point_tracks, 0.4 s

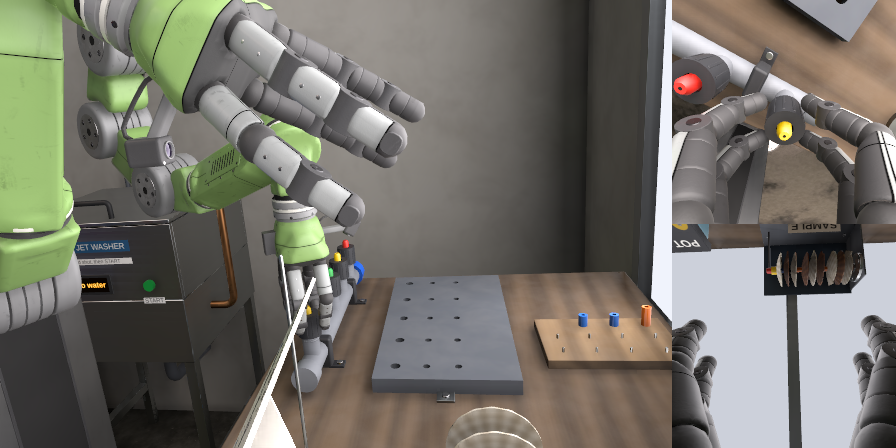R 24 -45 315, 86 52 -3, 20 -27 94, 126, tips 18 -74 147, 18 74 147, -18 74 147, -18 -74 147. L -41 133 795, 10 96 26, 28 22 -93, 28, tips 18 21 146, 18 -22 147, -18 -22 147, -18 22 147. Base. Camera 409, -10 -96 -26
0: (198.8, 37.8, 0.319)
1: (356.1, 167.2, 0.246)
2: (391.4, 129.3, 0.383)
3: (0.018, -0.074, 0.147)
4: (0.018, 0.074, 0.147)
5: (-0.018, 0.074, 0.147)
6: (-0.018, -0.074, 0.147)
10: (297.3, 235.7, 0.764)
11: (310.9, 321.9, 0.773)
12: (303.0, 309.3, 0.817)
13: (0.018, 0.021, 0.146)
14: (0.018, -0.022, 0.147)
15: (-0.018, -0.022, 0.147)
16: (-0.018, 0.022, 0.147)
base: (0.000, 0.000, 0.000)

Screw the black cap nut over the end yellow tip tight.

0: (199.0, 37.8, 0.319)
1: (356.4, 167.3, 0.246)
2: (391.5, 129.3, 0.383)
10: (296.8, 235.8, 0.763)
11: (322.6, 316.2, 0.787)
12: (291.2, 314.7, 0.802)
13: (0.018, 0.022, 0.146)
